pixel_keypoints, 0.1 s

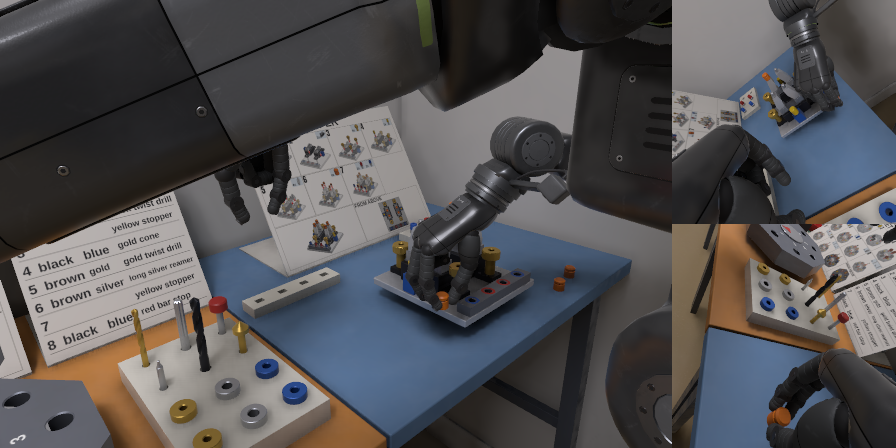R 146 98 657, 4 93 36, -99 9 -14, 9, tips 15 36 124, 24 60 125, 6 60 125, -10 41 57, -22 41 52. L -88 -19 552, 4 93 35, -73 27 -63, 14, tips 15 -26 124, 15 -67 126, 6 -43 74, -10 -40 66, -21 -39 59. Base. Camera 425, -4 -93 -36

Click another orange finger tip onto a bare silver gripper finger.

R607418544611541539598543541t502520492i498490496m500490495r500501499l500500500 L411312501409479500434468500t500501500i499501500m500500500r500500500l501501499 B500500500
